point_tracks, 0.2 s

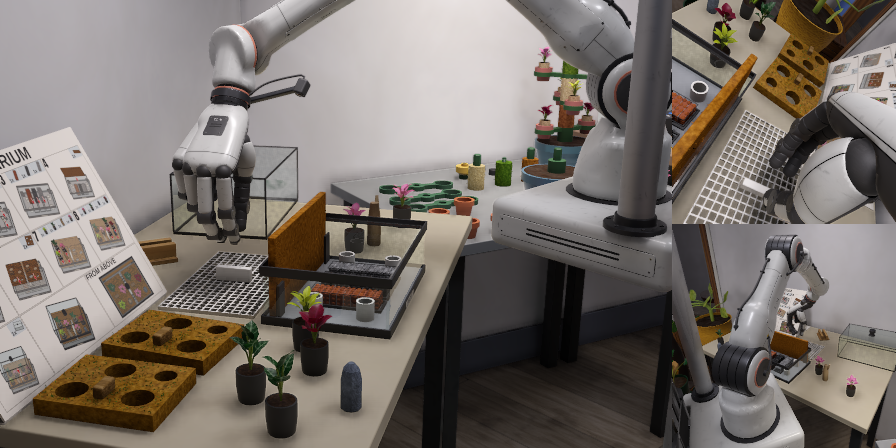R -167 4 1412, 6 92 39, -32 38 -87, 25, tips 21 43 177, 33 89 178, 9 90 178, -14 57 94, -31 56 84. Base. Camera 526, 0 -95 -30
0: (224.2, 155.2, 1.365)
1: (237.8, 220.1, 1.431)
2: (226.0, 230.9, 1.392)
3: (0.021, 0.043, 0.177)
4: (0.033, 0.089, 0.178)
5: (0.009, 0.090, 0.178)
6: (-0.014, 0.057, 0.094)
7: (-0.031, 0.056, 0.084)
base: (0.000, 0.000, 0.000)

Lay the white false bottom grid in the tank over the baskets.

0: (228.4, 162.5, 1.378)
1: (237.0, 229.2, 1.438)
2: (227.0, 238.4, 1.396)
5: (0.009, 0.089, 0.178)
7: (-0.030, 0.056, 0.084)
